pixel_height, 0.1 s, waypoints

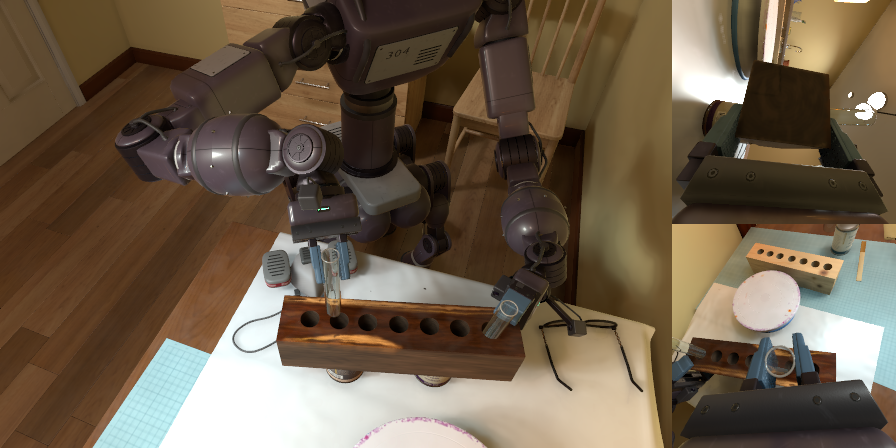R -19 536 392, 14 59 -80, -99 1 -17, 23. L 259 720 405, -65 1 -76, -1 -100 -1, 89. Camera 841, -2 74 67, 100 3 0

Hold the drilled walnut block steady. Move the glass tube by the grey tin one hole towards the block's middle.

R338277294500500500495 L500327122501499500494
